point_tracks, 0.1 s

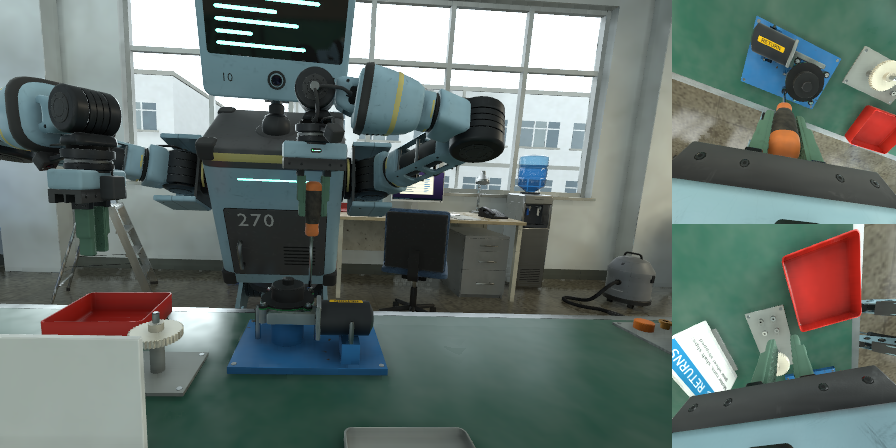R -389 35 547, -4 99 14, -3 -14 99, 19. L -43 -27 630, -4 99 16, -98 0 -21, 29. Base. Camera 318, 4 -99 -15
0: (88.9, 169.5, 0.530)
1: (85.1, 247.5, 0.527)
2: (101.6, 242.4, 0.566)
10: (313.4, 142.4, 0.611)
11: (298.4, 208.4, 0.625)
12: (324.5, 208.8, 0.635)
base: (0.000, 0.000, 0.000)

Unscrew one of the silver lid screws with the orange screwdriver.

0: (88.8, 169.5, 0.529)
1: (85.0, 247.5, 0.527)
2: (101.5, 242.4, 0.566)
10: (313.7, 142.9, 0.612)
11: (307.7, 209.3, 0.623)
12: (316.5, 208.9, 0.636)
